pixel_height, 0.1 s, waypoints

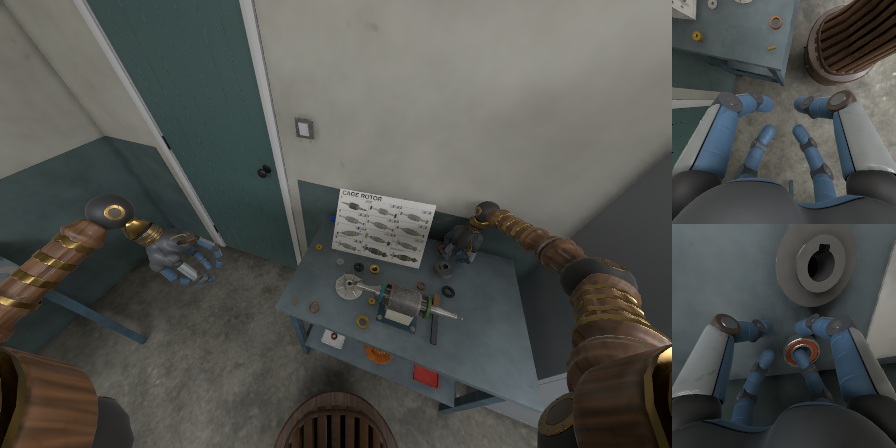R 554 868 629, -9 100 1, -37 -4 93, 50, tips 0 -35 179, 35 0 179, 0 35 179, -35 0 179. L -399 610 378, 43 91 0, 53 -25 -81, 48, tips 0 33 179, 33 0 179, 0 -34 179, -33 0 179. Base. Head 0 46. Camera 894, 0 72 69, 100 0 0

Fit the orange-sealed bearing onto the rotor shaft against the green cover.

R457257026500501500499t500500500i500500500m500499500r500500500 L208270284500500500499t500500500i499500500m500500500r500500500 B500500500 E499501
